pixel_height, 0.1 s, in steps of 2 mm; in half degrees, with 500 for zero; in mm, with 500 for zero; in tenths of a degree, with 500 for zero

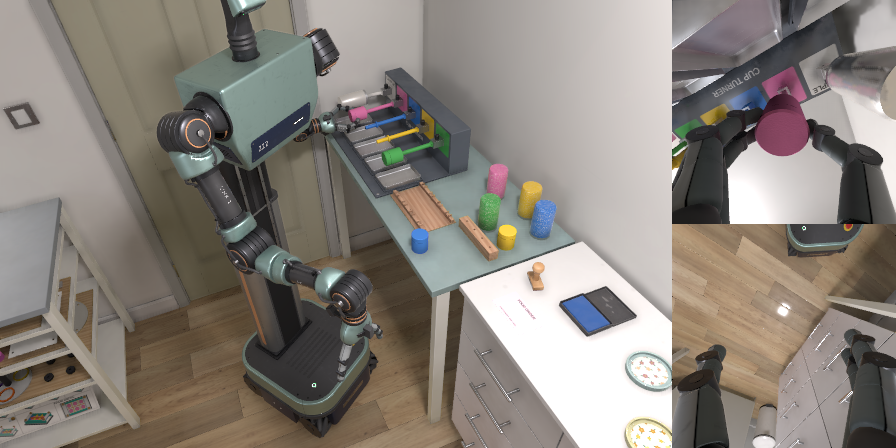R -52 1045 693, 0 100 0, 60 0 80, 126, tips 0 -75 146, 12 74 147, -12 74 147. L -34 1020 1799, 94 -1 33, -29 -50 82, 42, tips 0 29 145, 12 -30 146, -12 -30 146. Base. Camera 1976, -7 66 74, 99 10 0

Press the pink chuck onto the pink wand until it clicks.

R357353466t500500500i500500500m500500500 L357113478500500500485t500468486i500526491m500527491 B500500501
